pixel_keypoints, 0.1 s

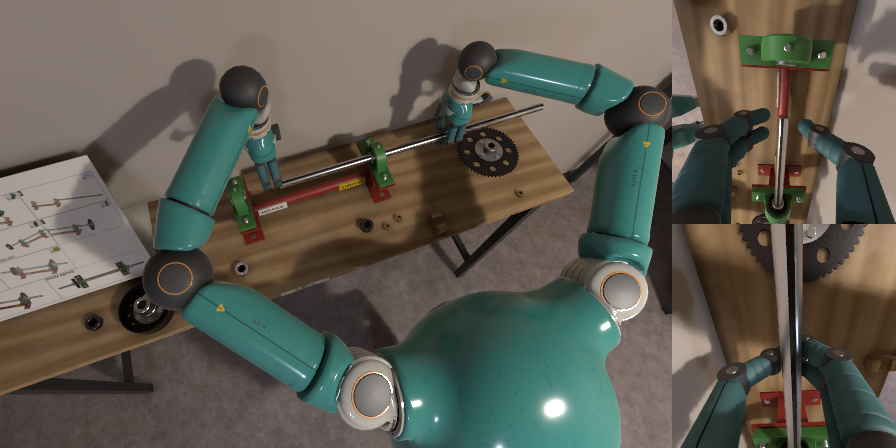R 268 -219 933, -3 42 91, 34 86 -39, 0, tips 0 1 141, 12 3 144, -12 3 144. L -146 -111 788, -1 42 91, -35 -85 39, 31, tips 0 24 146, 12 -23 147, -12 -24 147. Base. Camera 841, 1 -42 -91

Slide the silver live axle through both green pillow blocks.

R621318496t500520486i500482490m500481490 L447361521450402516457426520t500498500i500502500m500502500 B500500500
